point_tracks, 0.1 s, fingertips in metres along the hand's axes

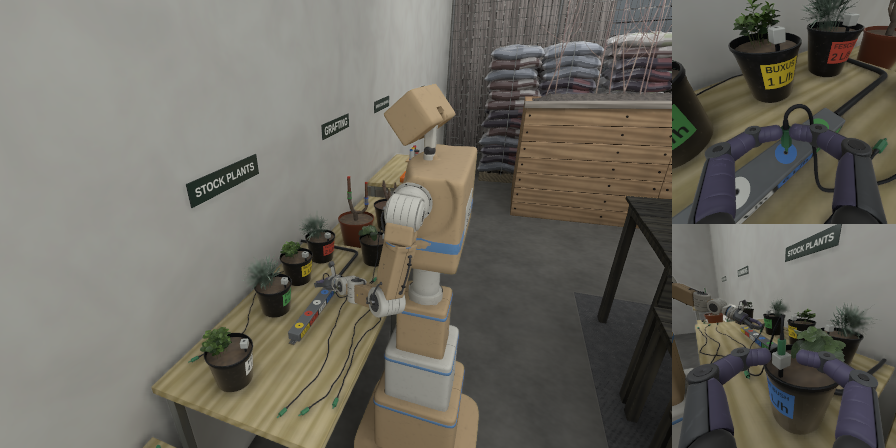R 279 11 1843, -88 19 -44, -48 -35 80, 26, tips 0 -22 130, 0 21 131. L -54 241 1613, -42 6 91, 87 -25 42, 6, tips 0 14 131, 0 -9 131. Base. Camera 983, -5 -91 -42
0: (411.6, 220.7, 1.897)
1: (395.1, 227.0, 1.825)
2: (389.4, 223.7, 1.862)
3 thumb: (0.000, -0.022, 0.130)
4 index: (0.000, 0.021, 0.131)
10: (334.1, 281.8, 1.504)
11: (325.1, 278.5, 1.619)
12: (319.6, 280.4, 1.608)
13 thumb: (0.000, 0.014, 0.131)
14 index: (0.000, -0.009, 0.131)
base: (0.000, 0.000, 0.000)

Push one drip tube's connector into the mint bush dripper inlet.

0: (414.0, 219.8, 1.903)
1: (397.7, 226.0, 1.831)
2: (392.0, 222.7, 1.868)
10: (334.0, 281.8, 1.504)
11: (324.4, 278.7, 1.617)
12: (320.2, 280.2, 1.609)
13 thumb: (0.000, 0.005, 0.126)
14 index: (0.000, 0.003, 0.124)
